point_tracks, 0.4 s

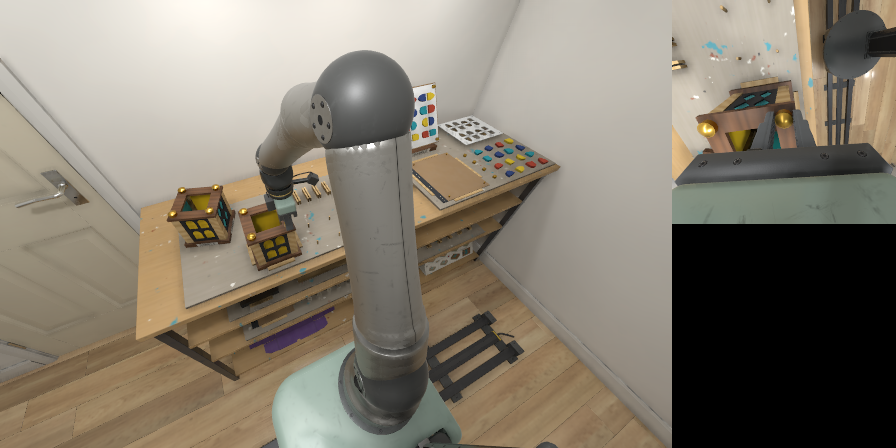R -141 -5 735, 0 65 76, 36 71 -60, 24. Base. Camera 727, 0 -65 -76
0: (280.1, 191.0, 0.644)
1: (285.3, 216.1, 0.749)
2: (288.9, 226.7, 0.722)
base: (0.000, 0.000, 0.000)

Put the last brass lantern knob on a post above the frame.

0: (280.2, 191.2, 0.645)
1: (288.8, 214.1, 0.755)
2: (285.4, 229.3, 0.717)
